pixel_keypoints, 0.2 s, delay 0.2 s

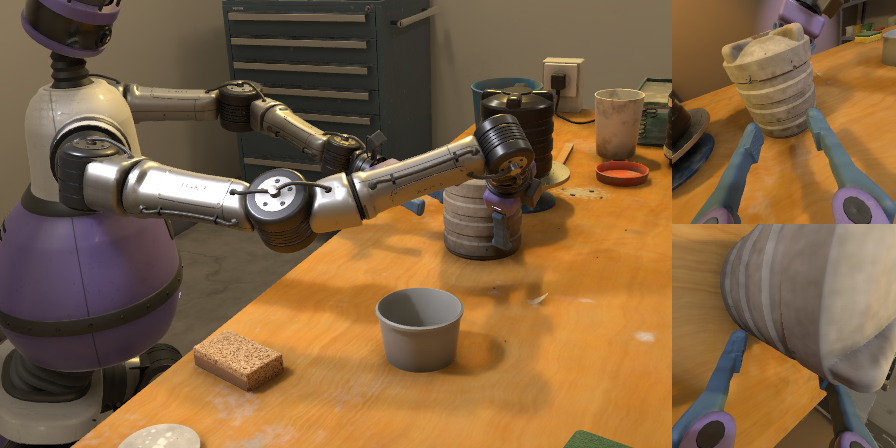R 290 -13 1314, 27 45 85, 51 -82 27, 86. L 163 -43 1435, 74 40 -55, -67 32 -67, 54. Camera 577, -6 -92 -38

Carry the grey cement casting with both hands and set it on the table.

R670430503661525503689450503 L539425500578472500603453500
